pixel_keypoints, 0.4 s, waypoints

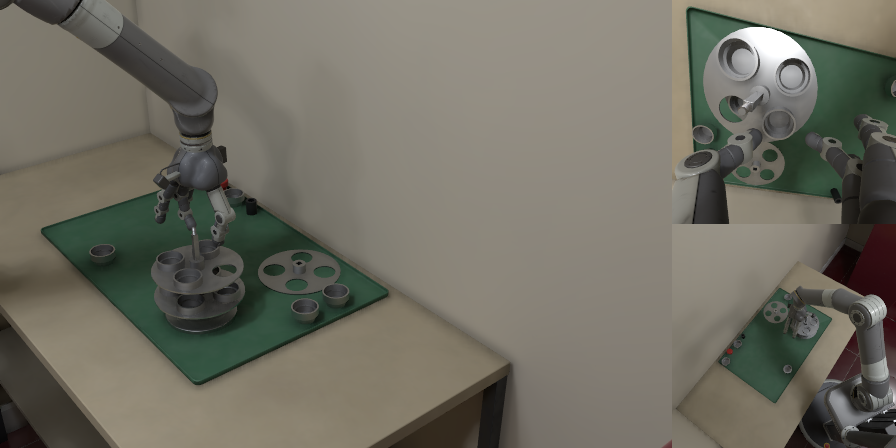R -258 6 1686, 0 86 51, -74 -35 58, 58, tips 0 -42 176, 30 99 175, 0 39 178, -30 99 174. Base. Camera 999, 0 -87 -49

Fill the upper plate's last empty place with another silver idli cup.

R357388540379474543349457540t500498500i500525483m500503500r500524484
